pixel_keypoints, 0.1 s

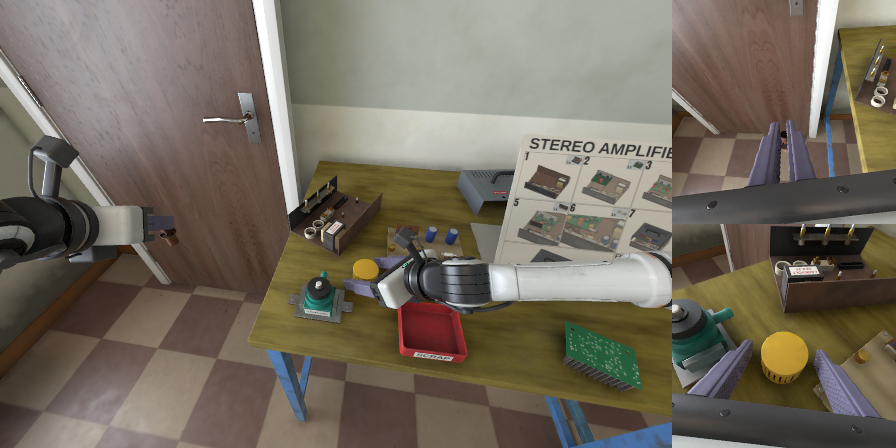R 66 112 605, -45 12 89, 78 -42 45, 86. L -317 -2 482, -2 -3 100, 100 -2 2, 9. Base. Head -11 43. Camera 1317, 0 -73 -68

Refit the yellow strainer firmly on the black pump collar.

R562576499516584514539561486 L271500500331496500320497500 B500500500
